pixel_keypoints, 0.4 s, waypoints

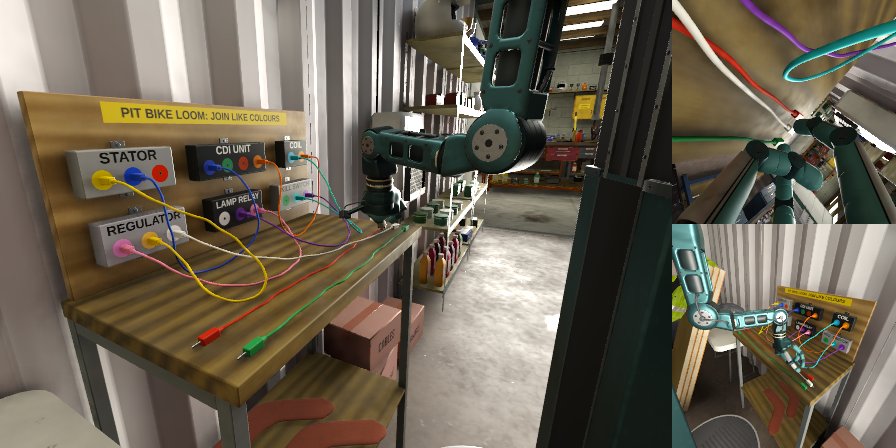R 126 -3 879, 19 46 87, 16 -89 43, 32, tips 0 30 107, 19 11 153, -19 11 152. Base. Camera 267, -2 -96 -27

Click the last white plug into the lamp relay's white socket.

R543461507547512504549482508i500500500m500500500 B500500500
